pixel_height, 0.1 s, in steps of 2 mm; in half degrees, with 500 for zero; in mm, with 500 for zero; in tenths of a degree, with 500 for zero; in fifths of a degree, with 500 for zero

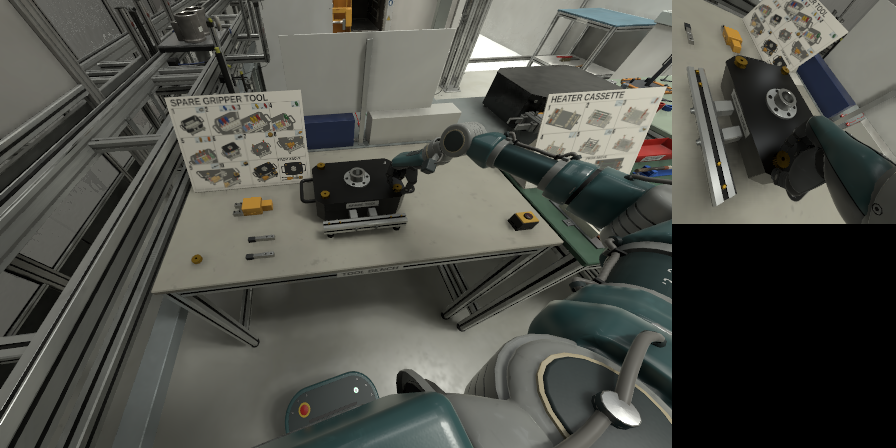R 184 468 503, -2 100 -1, -74 -1 67, 15, tips 14 26 124, 15 67 125, 7 45 70, -10 42 62, -22 40 56. Base. Head -17 52. Camera 1421, 0 79 61, 100 0 0

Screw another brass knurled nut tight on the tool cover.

R396186477500500500499t490501500i511499500m500500500r500500500l501500499 B500500500
